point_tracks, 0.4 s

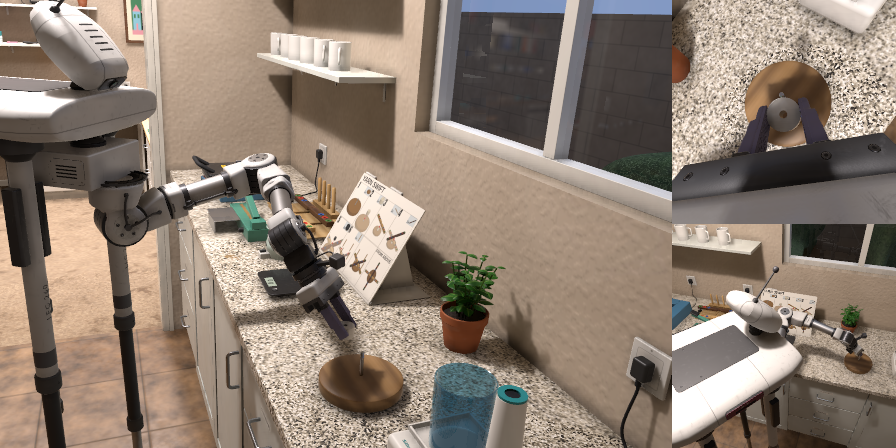R 21 216 1247, 54 84 4, -39 29 -88, 36. Base. Camera 1626, 4 -94 -33
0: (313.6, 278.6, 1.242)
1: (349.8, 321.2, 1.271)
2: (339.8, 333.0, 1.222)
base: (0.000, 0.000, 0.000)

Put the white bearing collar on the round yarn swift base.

0: (317.9, 285.9, 1.248)
1: (351.0, 331.9, 1.261)
2: (347.5, 336.2, 1.243)
